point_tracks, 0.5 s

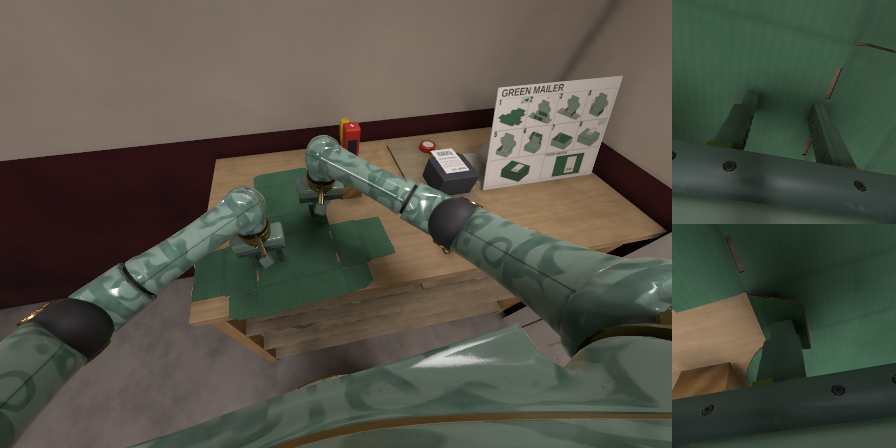R -53 -43 683, -13 48 87, -96 14 -23, 0. L -174 94 626, 2 59 81, -97 21 -14, 50. Base. Head -15 53. Camera 571, 0 -60 -80
0: (319.8, 181.8, 0.579)
1: (319.9, 207.6, 0.685)
2: (313.1, 208.5, 0.681)
10: (255.7, 233.1, 0.529)
11: (255.3, 261.7, 0.621)
12: (282.0, 255.5, 0.631)
base: (0.000, 0.000, 0.000)
head: (-0.261, 0.925)

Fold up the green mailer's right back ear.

0: (321.0, 189.5, 0.597)
1: (319.1, 213.8, 0.702)
2: (312.5, 214.5, 0.697)
10: (255.5, 235.3, 0.535)
11: (256.0, 263.3, 0.627)
12: (282.4, 257.0, 0.636)
head: (-0.260, 0.926)
